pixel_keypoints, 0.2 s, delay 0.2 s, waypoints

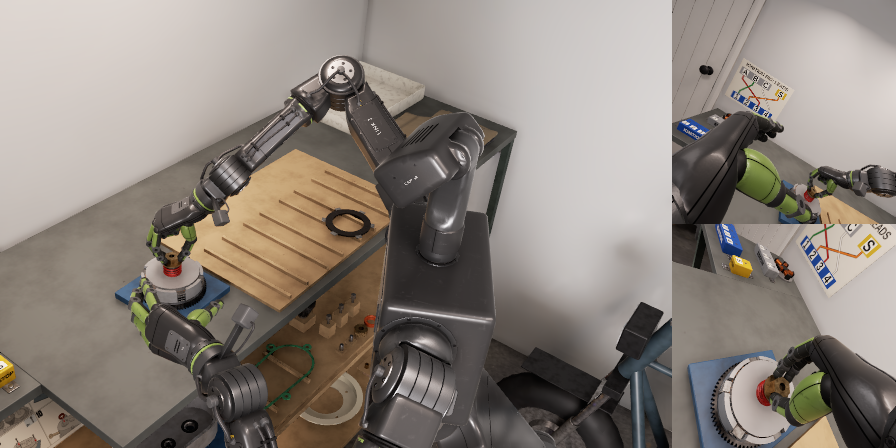R -335 65 1577, -16 78 60, -98 -3 -21, 18, tips 16 30 123, 24 62 124, 6 64 125, -10 43 56, -22 42 51. L -240 112 1192, -7 -38 92, 95 26 18, 96, tips 15 12 123, 21 -106 124, 4 -106 125, -13 -107 122, -28 -104 102. Base. Camera 1107, 9 -81 -58

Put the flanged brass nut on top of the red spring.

R337479500342548498331546504t501518494i498493498m499487494r500499500l500500500 L334665500 B500500500
